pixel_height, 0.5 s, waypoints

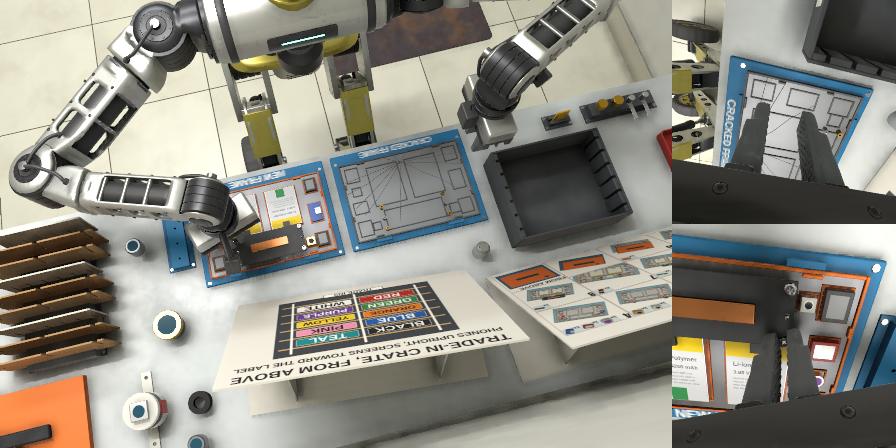R -207 964 265, 1 100 0, -84 0 -55, 7. L 225 878 426, 0 100 0, 24 0 -97, 25. Base. Camera 989, -2 96 29, 100 2 0

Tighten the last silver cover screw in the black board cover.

R234239025500619501493 L474136111500500500500 B500500500
